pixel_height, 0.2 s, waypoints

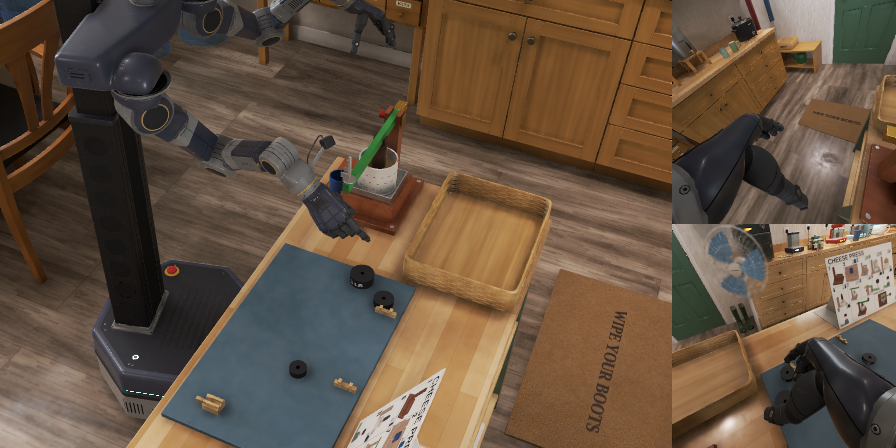R 88 1261 1378, 61 75 26, 36 3 -93, 51, tips 15 1 124, 15 92 125, 6 43 74, -10 40 66, -21 39 60. L 136 1158 1985, 13 95 -30, -90 -1 -43, 96, tips 15 12 123, 21 -106 124, 4 -106 125, -13 -107 122, -28 -104 102. Base. Camera 1450, 2 68 74, 100 -3 0

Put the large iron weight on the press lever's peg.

R351258099500500500499t500500500i500500500m501500499r500500500l500501499 L372045292500500500500 B500500500
